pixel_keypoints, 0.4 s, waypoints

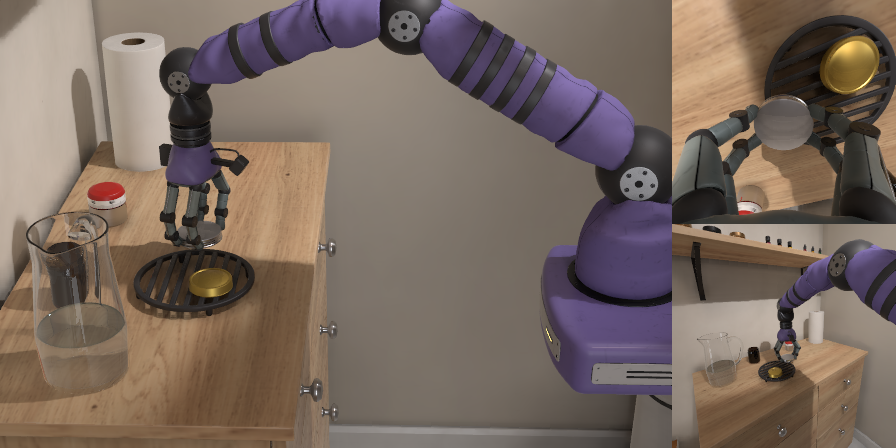R -210 10 1710, 1 89 45, -38 42 -82, 52, tips 19 -34 146, 18 34 146, -18 33 146, -18 -34 146. Camera 1693, -1 -89 -45

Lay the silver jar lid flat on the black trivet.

R335420479352517476330541483t500512498i500482496m500482496r500519496
